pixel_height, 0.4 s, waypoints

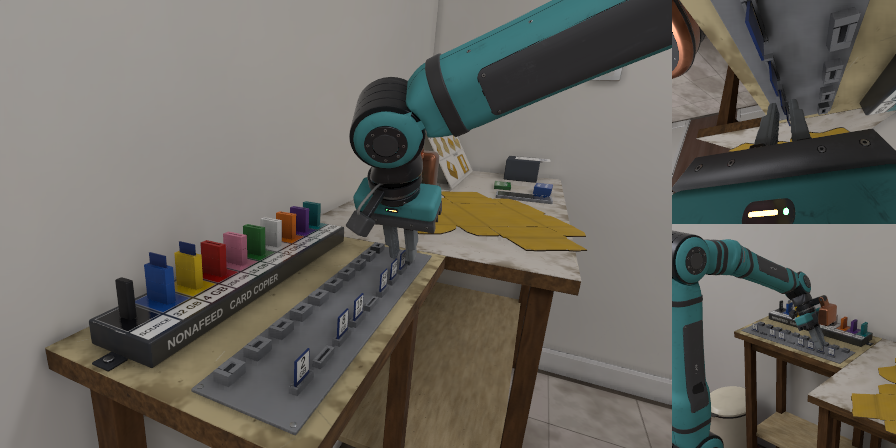R 111 219 602, 22 87 45, -90 0 43, 16. Camera 258, 1 29 96, 100 -4 0

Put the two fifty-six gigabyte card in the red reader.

R402249039500500500484
